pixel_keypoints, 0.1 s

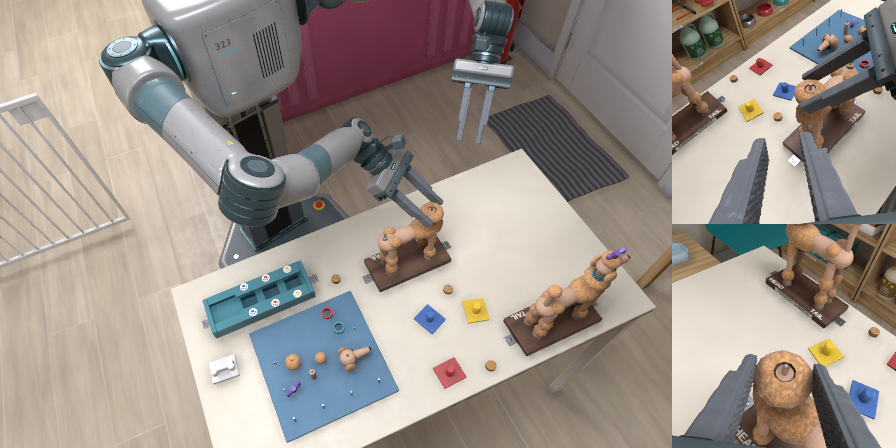R 225 -30 1202, 73 61 31, -46 77 -45, 53. L 307 -200 1179, -15 97 21, -96 -20 21, 32. Base. Camera 2018, -8 -54 -84

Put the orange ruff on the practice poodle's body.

R559436509598468507588498511 L642290500620367500643372500 B500500500
